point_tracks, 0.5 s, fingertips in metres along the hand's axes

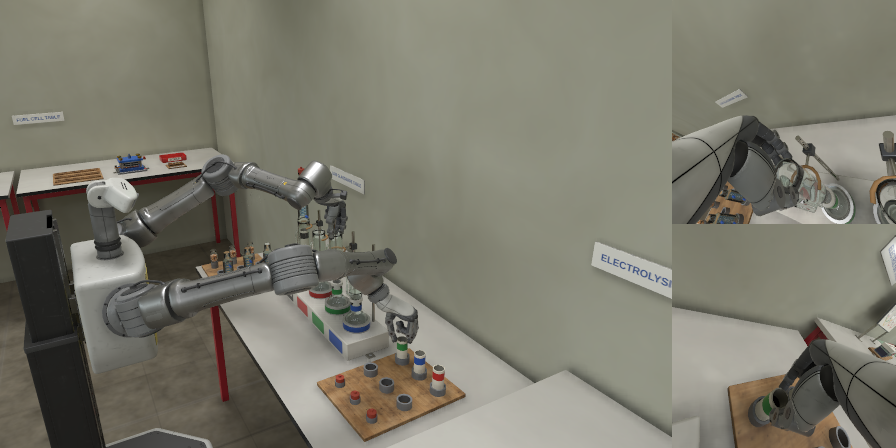R 194 330 1493, 6 94 34, 95 5 -30, 15, tips 15 27 134, 17 69 136, 7 47 74, -11 44 66. L 0 26 1626, 0 93 36, -39 33 -86, 36, tips 14 -23 134, 26 -74 135, 7 -76 136, -11 -47 60. Base. Camera 924, -2 -94 -35
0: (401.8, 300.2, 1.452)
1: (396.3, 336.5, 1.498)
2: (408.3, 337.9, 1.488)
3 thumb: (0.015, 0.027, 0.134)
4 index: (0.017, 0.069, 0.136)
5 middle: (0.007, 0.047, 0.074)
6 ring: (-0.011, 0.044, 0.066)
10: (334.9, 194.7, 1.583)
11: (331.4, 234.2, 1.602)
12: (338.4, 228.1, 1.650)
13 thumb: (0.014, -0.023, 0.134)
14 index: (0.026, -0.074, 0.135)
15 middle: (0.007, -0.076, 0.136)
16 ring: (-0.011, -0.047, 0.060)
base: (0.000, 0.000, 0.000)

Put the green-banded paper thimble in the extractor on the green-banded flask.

0: (401.7, 300.3, 1.452)
1: (398.8, 336.8, 1.496)
2: (405.7, 337.7, 1.490)
3 thumb: (0.015, 0.033, 0.133)
4 index: (0.017, 0.064, 0.135)
10: (334.9, 204.4, 1.594)
11: (332.3, 242.6, 1.619)
12: (337.4, 238.1, 1.655)
13 thumb: (0.017, -0.051, 0.126)
14 index: (0.024, -0.061, 0.132)
15 middle: (0.007, -0.062, 0.131)
